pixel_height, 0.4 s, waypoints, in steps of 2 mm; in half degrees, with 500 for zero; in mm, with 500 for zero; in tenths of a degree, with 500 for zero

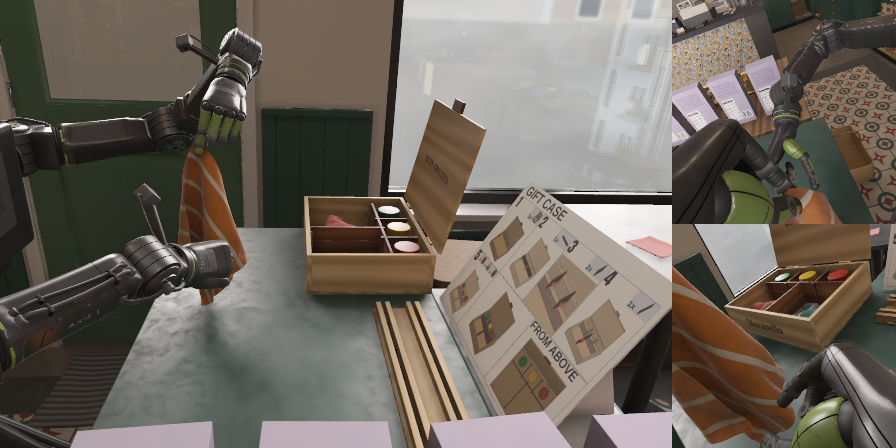R -225 405 782, -41 54 73, 88 1 48, 14, tips 15 26 124, 15 68 125, 6 44 74, -10 40 66, -22 39 60. L -234 232 883, -31 93 -20, -20 14 97, 0, tips 14 -38 126, 17 -50 125, 6 -45 62, -10 -43 56, -22 -42 51. Base. Camera 1347, 1 38 92, 100 -4 0

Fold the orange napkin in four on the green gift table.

R198261466501494501501t500500501i500500500m500499499r500500500l500500500 L199149558t503478492i504518492m500500500r500500500l501500500 B500500500
